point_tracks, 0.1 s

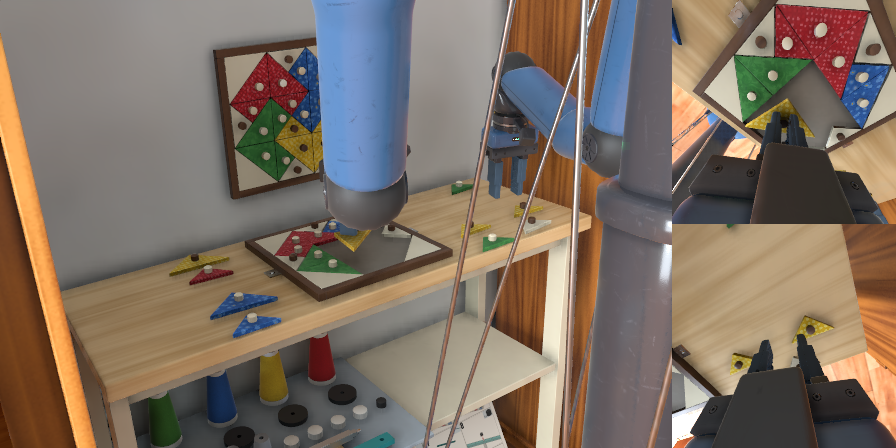R 327 -68 1300, 3 91 42, 96 -15 24, 36. L 25 2 1138, 5 93 37, 35 -36 87, 12. Base. Camera 490, -6 -93 -37
0: (509.1, 127.7, 1.250)
1: (491.4, 189.9, 1.293)
2: (517.6, 185.9, 1.307)
10: (346.8, 155.7, 1.094)
11: (352.9, 220.9, 1.152)
12: (346.6, 227.9, 1.124)
base: (0.000, 0.000, 0.000)

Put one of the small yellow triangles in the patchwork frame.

0: (522.3, 131.1, 1.262)
1: (504.3, 192.5, 1.306)
2: (530.0, 188.4, 1.320)
10: (376.2, 153.5, 1.108)
11: (379.7, 219.0, 1.162)
12: (377.3, 223.4, 1.144)
